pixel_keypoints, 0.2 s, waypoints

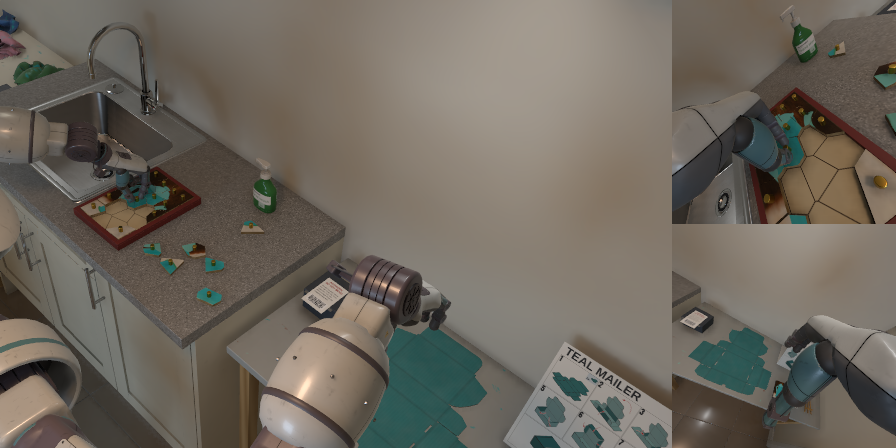R 117 198 1196, -10 74 66, 71 -41 57, 119, tips 21 -14 152, 30 130 154, 6 130 155. L -587 -85 2003, -8 73 68, -79 37 -49, 0, tips 21 -44 153, 24 -73 155, 9 -54 86. Base. Camera 2286, 10 -74 -66

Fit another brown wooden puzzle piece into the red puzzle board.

R577598500t500500500i500500500m500500500 L296407500296458499305453501t500502500i500498500m500500501 B500500500
